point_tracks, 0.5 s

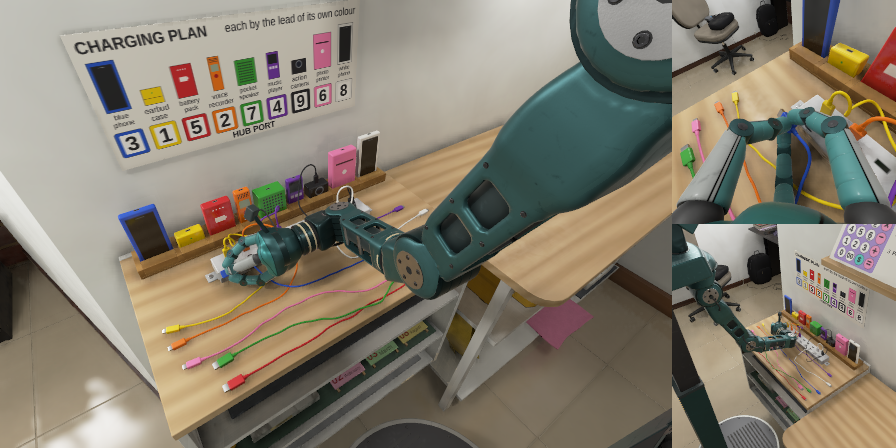R -209 92 703, -88 38 30, 27 -12 95, 4, tips 0 1 146, 12 7 152, -14 8 152. Base. Camera 592, 1 -74 -67
0: (279.4, 247.7, 0.667)
1: (225.6, 271.0, 0.692)
2: (232.4, 268.0, 0.715)
3: (0.000, 0.001, 0.146)
4: (0.012, 0.007, 0.152)
5: (-0.014, 0.008, 0.152)
base: (0.000, 0.000, 0.000)

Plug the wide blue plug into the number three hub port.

0: (279.0, 248.0, 0.672)
1: (225.8, 270.9, 0.698)
2: (231.4, 268.4, 0.717)
3: (0.000, 0.004, 0.144)
4: (-0.008, -0.005, 0.139)
5: (0.004, -0.003, 0.141)
